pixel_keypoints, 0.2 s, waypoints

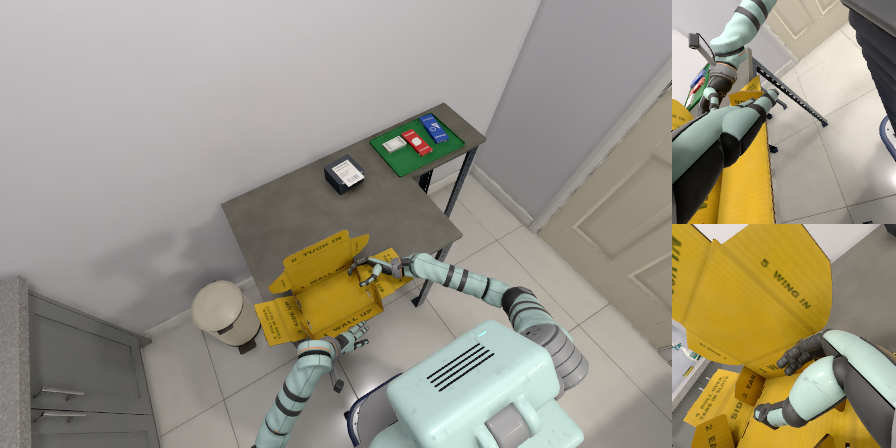R 65 168 1024, -79 56 -24, -57 -53 62, 46, tips 13 10 104, 18 68 105, 5 69 105. L 27 357 928, 1 57 82, -68 60 -42, 25, tips 47 -88 62, 23 -120 81, 4 -129 85. Base. Camera 1852, -7 -52 -85

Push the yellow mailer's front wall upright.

R548547506525588507514572502t500500500i500500500m495499500 L518671529512698524520684522t500500500i500500499m500500500 B500500500
